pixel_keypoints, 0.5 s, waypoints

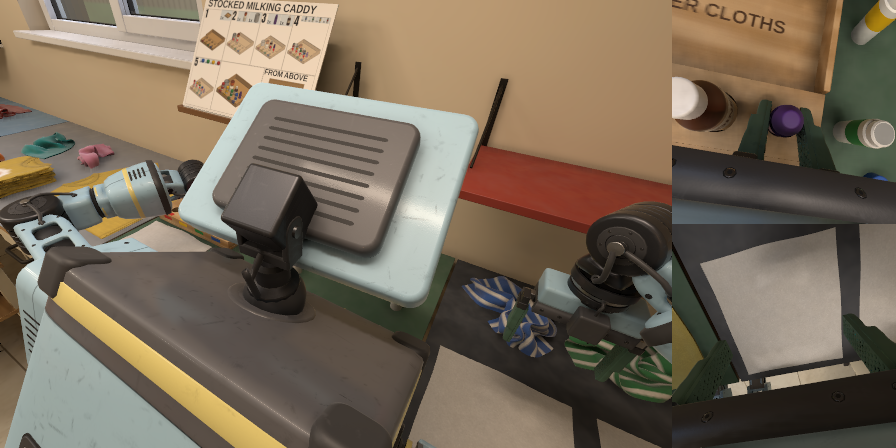R 320 185 465, -4 82 57, 86 32 -39, 110. L -296 -31 972, 26 40 88, 86 32 -40, 26. Base. Camera 607, 5 -82 -57

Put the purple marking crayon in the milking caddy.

R757602500 L381462508407490512401487502
